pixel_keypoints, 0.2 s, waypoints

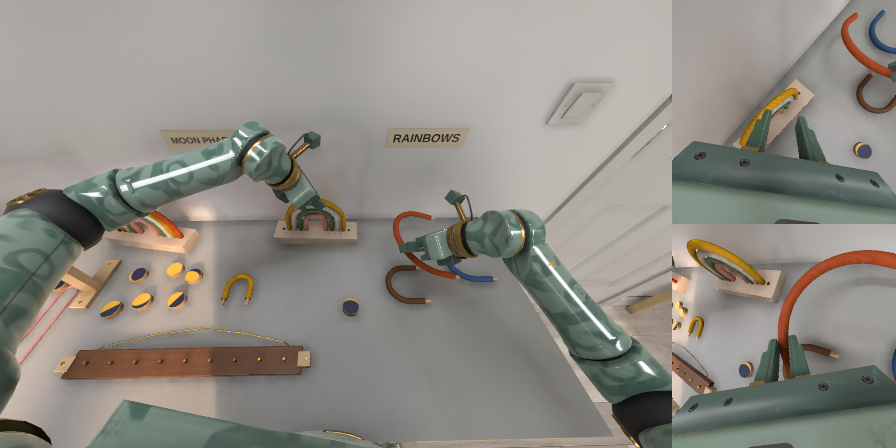R 172 56 538, -51 19 84, 82 -17 54, 14. L -49 -61 545, 38 26 89, 50 75 -43, 34. Base. Camera 554, 0 -67 -74

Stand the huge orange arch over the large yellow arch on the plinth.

R601509475550521477556520465 L456429490489472488476453492 B500500500
